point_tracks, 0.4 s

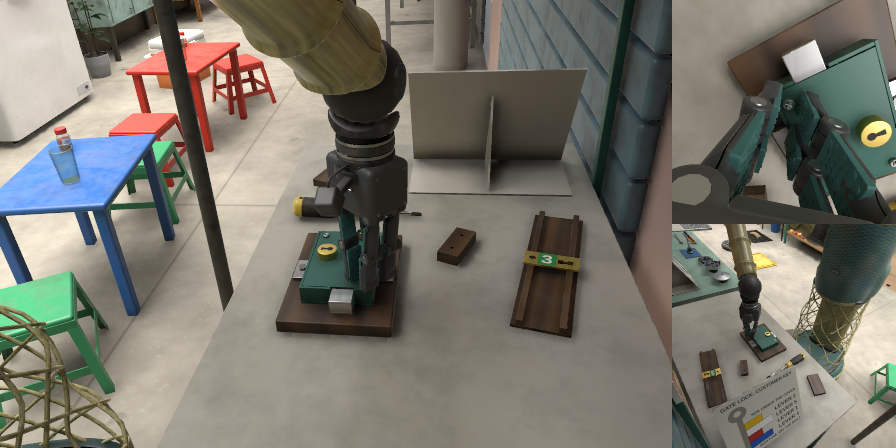R 42 51 709, 7 85 52, -61 -38 70, 16. Camera 1276, -8 -85 -52
0: (365.6, 176.6, 0.647)
1: (379.2, 271.5, 0.697)
2: (359.8, 258.9, 0.722)

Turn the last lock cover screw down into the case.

0: (358.0, 175.9, 0.651)
1: (377.4, 263.7, 0.712)
2: (347.8, 264.4, 0.715)
